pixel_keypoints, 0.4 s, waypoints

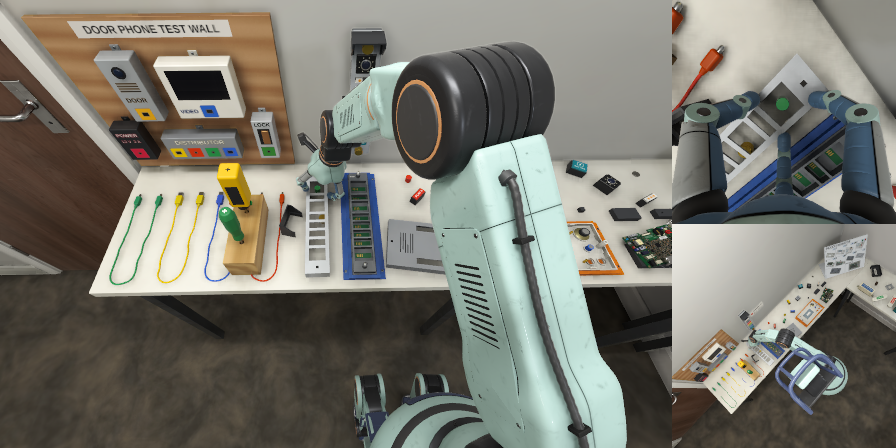R -43 -106 818, -21 32 92, 94 -20 29, 61, tips 0 -39 147, 34 20 147, -32 19 144. Base. Camera 682, 0 -52 -85

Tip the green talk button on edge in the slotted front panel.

R491408498471443502493438495t500514500i488493500m499500502 B500500500
